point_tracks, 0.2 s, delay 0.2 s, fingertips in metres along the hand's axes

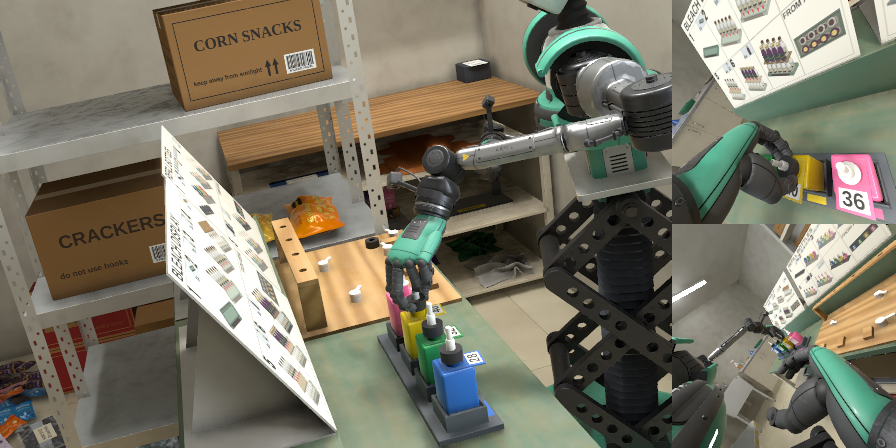R 372 -140 1716, 44 25 -86, -88 31 -37, 51, tips 15 14 124, 24 80 126, 6 80 125, -10 40 66, -21 39 60. L 128 122 1287, 19 93 32, 71 -35 60, 24, tips 16 -26 124, 24 -64 125, 6 -65 125, -10 -43 56, -22 -42 51. Base. Camera 707, -17 -92 -34
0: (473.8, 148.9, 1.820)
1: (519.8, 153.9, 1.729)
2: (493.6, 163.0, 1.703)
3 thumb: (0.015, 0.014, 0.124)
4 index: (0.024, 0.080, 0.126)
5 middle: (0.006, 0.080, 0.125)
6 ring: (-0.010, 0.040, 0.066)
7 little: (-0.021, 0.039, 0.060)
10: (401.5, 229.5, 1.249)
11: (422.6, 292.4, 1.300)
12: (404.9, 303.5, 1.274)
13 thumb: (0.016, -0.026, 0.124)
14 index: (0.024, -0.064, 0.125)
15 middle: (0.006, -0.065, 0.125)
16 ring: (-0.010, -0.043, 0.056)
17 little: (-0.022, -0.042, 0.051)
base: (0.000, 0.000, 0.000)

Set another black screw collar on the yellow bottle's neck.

0: (473.8, 149.1, 1.819)
1: (519.7, 154.0, 1.729)
2: (493.6, 163.1, 1.703)
3 thumb: (0.015, 0.013, 0.124)
5 middle: (0.006, 0.079, 0.125)
10: (404.5, 230.6, 1.249)
11: (423.5, 298.1, 1.286)
12: (405.9, 300.7, 1.288)
13 thumb: (0.017, -0.055, 0.114)
14 index: (0.022, -0.052, 0.121)
15 middle: (0.006, -0.051, 0.118)
17 little: (-0.021, -0.042, 0.051)
